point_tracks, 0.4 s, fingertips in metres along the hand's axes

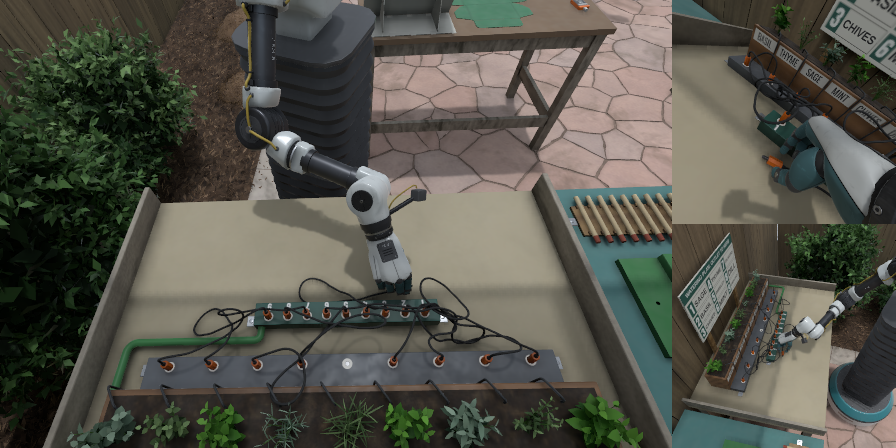R 148 132 780, 24 60 76, 23 73 -65, 11, tips 14 29 125, 15 66 126, 7 44 74, -10 40 66, -21 39 60. Base. Camera 758, -4 -56 -83
0: (394.8, 253.2, 0.689)
1: (398.1, 276.0, 0.790)
2: (403.0, 287.7, 0.770)
3 thumb: (0.014, 0.029, 0.125)
4 index: (0.015, 0.066, 0.126)
5 middle: (0.007, 0.044, 0.074)
6 ring: (-0.010, 0.040, 0.066)
7 little: (-0.021, 0.039, 0.060)
base: (0.000, 0.000, 0.000)

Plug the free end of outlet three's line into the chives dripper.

0: (395.4, 256.7, 0.696)
1: (398.6, 278.5, 0.798)
2: (403.5, 290.2, 0.778)
4 index: (0.015, 0.067, 0.126)
5 middle: (0.006, 0.044, 0.074)
6 ring: (-0.010, 0.041, 0.066)
